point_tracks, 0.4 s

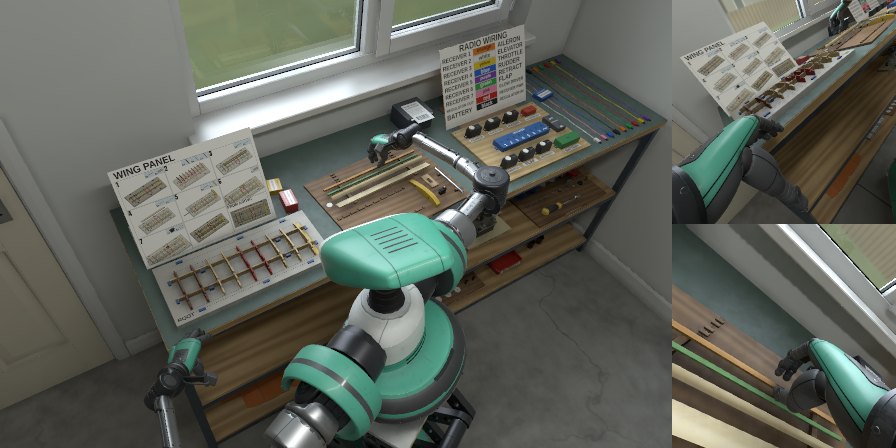R 142 -216 1796, -8 63 77, -55 -67 49, 14, tips 15 32 124, 24 61 126, 6 61 125, -10 40 66, -21 39 60. L -331 345 1327, 19 42 89, 10 89 -44, 96, tips 15 12 123, 21 -106 124, 4 -106 125, -13 -107 122, -28 -104 102. Base. Camera 2106, 4 -66 -75
0: (381.2, 134.1, 1.703)
1: (378.9, 163.5, 1.787)
2: (373.1, 157.5, 1.804)
3: (0.015, 0.032, 0.124)
4: (0.024, 0.061, 0.126)
5: (0.006, 0.061, 0.125)
6: (-0.010, 0.040, 0.066)
7: (-0.021, 0.039, 0.060)
10: (184.5, 348.3, 1.220)
11: (205.3, 381.2, 1.301)
12: (205.9, 335.5, 1.352)
13: (0.015, 0.012, 0.123)
14: (0.021, -0.106, 0.124)
15: (0.004, -0.106, 0.125)
16: (-0.013, -0.107, 0.122)
17: (-0.028, -0.104, 0.102)
base: (0.000, 0.000, 0.000)

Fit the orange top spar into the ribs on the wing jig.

0: (380.9, 135.1, 1.706)
1: (378.7, 164.5, 1.791)
2: (372.9, 158.5, 1.807)
4: (0.024, 0.061, 0.125)
10: (184.5, 348.3, 1.220)
11: (205.4, 381.1, 1.301)
12: (205.9, 335.4, 1.352)
